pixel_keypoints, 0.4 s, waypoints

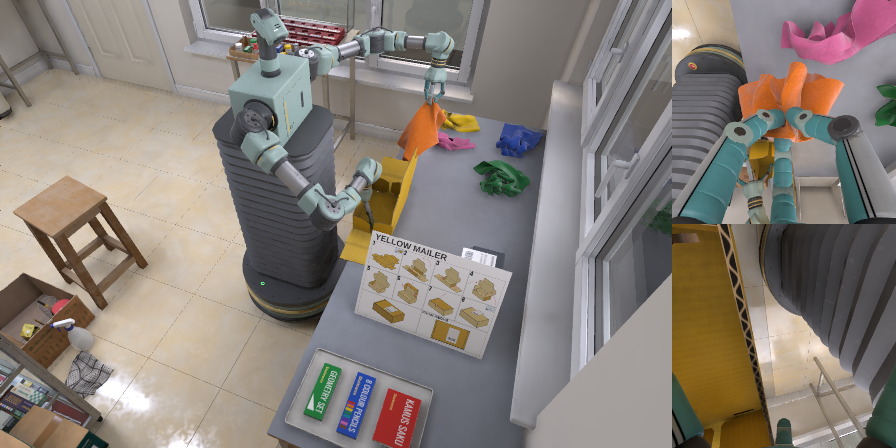R 74 -71 1754, -18 52 84, -57 -75 34, 142, tips 0 -109 127, 96 55 129, -97 56 127. L 413 -533 1890, -6 82 58, 99 -3 16, 4, tips 0 11 146, 4 -5 149, -11 -8 145. Base. Camera 2036, -3 -67 -75

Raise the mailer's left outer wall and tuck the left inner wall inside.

R525454504527499509505452501t500512509i499499500m499501498 L600269501600311503589311501t500472481i463524462m530518475 B500500500
